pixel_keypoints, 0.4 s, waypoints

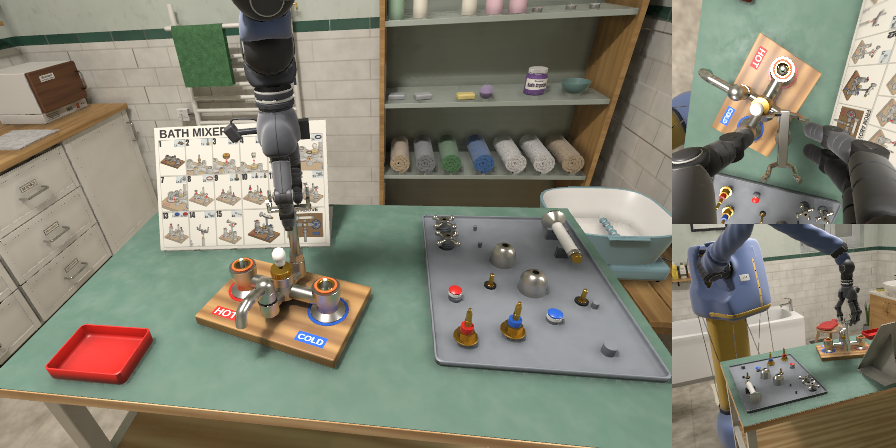R -86 -37 706, 5 84 54, -8 -54 84, 64, tips 0 -51 177, 15 35 178, -15 37 178. Base. Camera 552, -6 -84 -54

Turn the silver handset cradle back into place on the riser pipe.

R445374502452479520453457486t500519500i500489500m500488500 B500500500
